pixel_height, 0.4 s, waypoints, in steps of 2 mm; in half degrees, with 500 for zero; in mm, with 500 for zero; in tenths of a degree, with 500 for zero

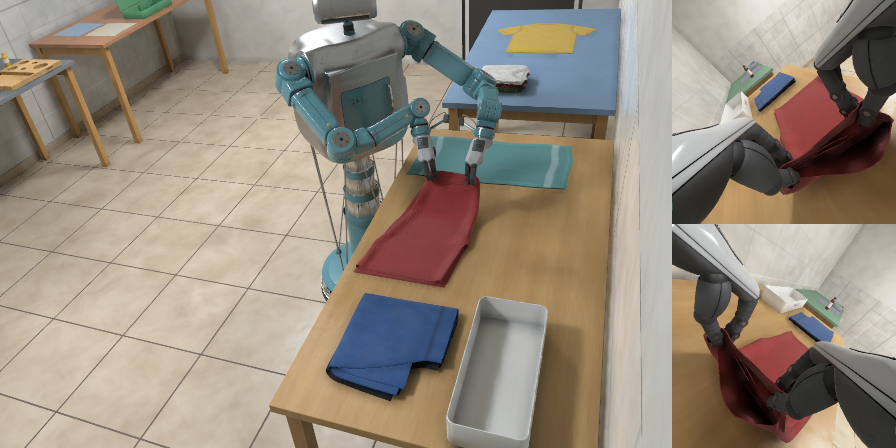R 185 1036 1645, 17 98 -4, -18 0 -98, 0, tips 17 35 125, 22 50 126, 4 47 124. L 299 1037 1599, -8 100 3, 39 0 92, 1, tips 17 -36 125, 22 -52 126, 5 -53 124. Base. Camera 1971, -8 58 81, 99 13 0

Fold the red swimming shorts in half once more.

R432176467500500500501t502536483i496474487m501491495 L471179467500500500499t503466483i496524488m499508496 B560427500
